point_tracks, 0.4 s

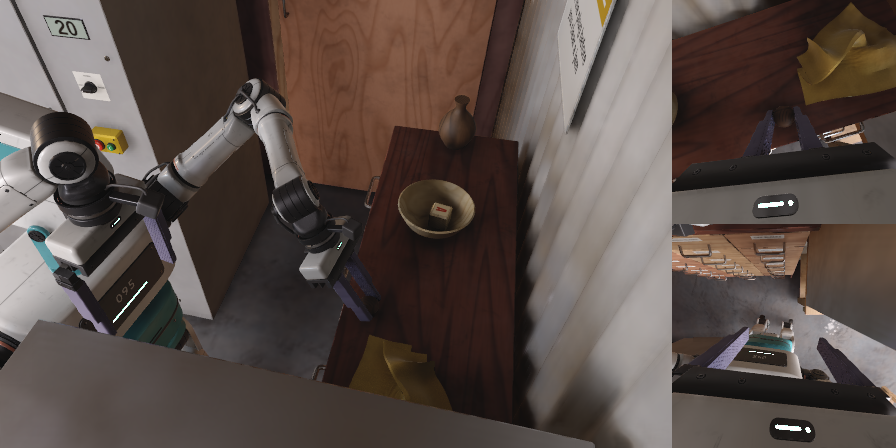R -285 94 755, 3 68 73, -40 68 -61, 128. L 60 149 967, 48 73 49, -40 68 -62, 36. Camera 836, -2 -68 -73
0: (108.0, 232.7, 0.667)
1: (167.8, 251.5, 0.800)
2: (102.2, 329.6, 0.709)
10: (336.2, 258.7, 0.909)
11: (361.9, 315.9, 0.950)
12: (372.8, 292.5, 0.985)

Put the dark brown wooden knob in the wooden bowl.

10: (336.1, 250.4, 0.893)
11: (363.1, 306.8, 0.937)
12: (372.3, 287.5, 0.966)
